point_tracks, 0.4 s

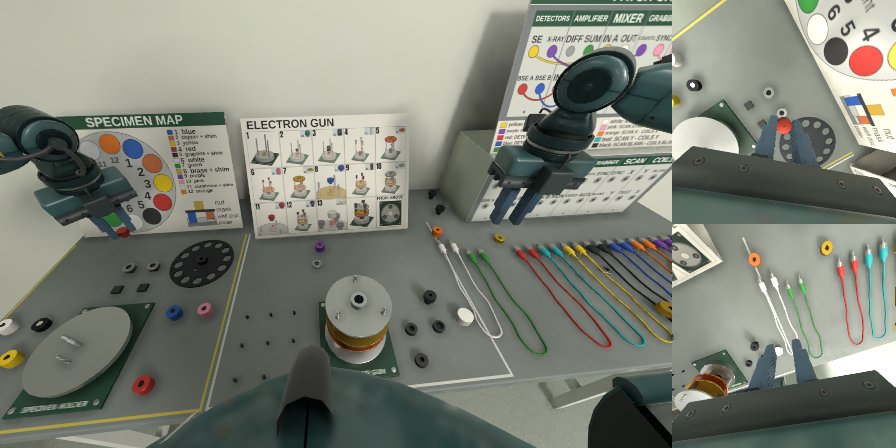R 301 -13 417, 0 74 67, 100 4 -4, 23. L -440 10 483, -14 64 75, 64 -52 56, 19. Base. Camera 464, 0 -74 -68
0: (546.6, 151.2, 0.336)
1: (493.2, 215.0, 0.418)
2: (518.5, 215.8, 0.416)
10: (80.1, 182.6, 0.393)
11: (130.4, 222.9, 0.495)
12: (108.1, 233.2, 0.472)
base: (0.000, 0.000, 0.000)

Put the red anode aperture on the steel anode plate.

0: (546.9, 151.3, 0.336)
1: (493.4, 215.0, 0.418)
2: (518.6, 215.9, 0.416)
10: (117.4, 180.5, 0.352)
11: (158.4, 227.7, 0.448)
12: (146.9, 233.5, 0.436)
